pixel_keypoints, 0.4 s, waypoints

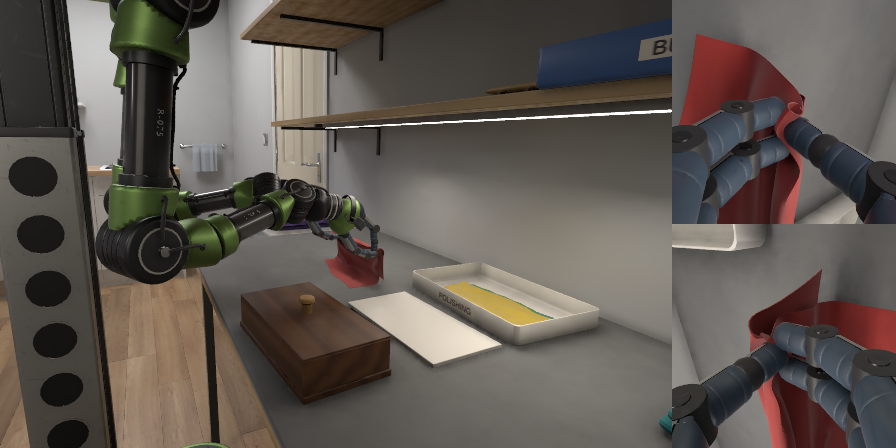R 86 63 1003, 56 71 43, -70 68 -22, 0, tips 0 -6 146, 12 3 146, -12 4 148. L -3 26 1177, 56 71 43, 70 -68 22, 0, tips 0 9 145, 12 -8 147, -12 -3 146. Base. Camera 1147, 1 -98 -20

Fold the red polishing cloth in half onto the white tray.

R511483506535540502526549498t500525485i500482490m500478488 L478465503498516499493522498t500477487i500522489m500516491 B500500500
